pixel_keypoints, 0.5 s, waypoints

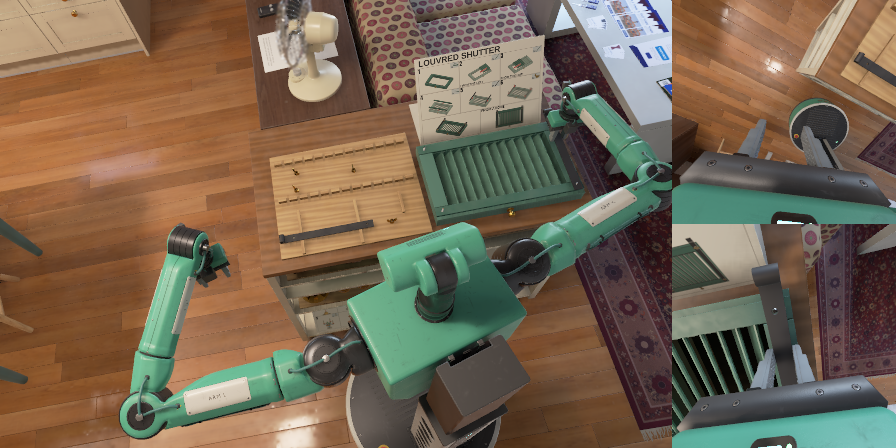R 723 -287 1691, 9 42 91, 98 -18 -1, 26. L -315 140 1359, 10 46 88, 90 -42 12, 52. Base. Camera 1504, -10 -46 -88

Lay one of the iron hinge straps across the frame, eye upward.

R729334507715371505721369505 L365551500392569500367587500 B500500500
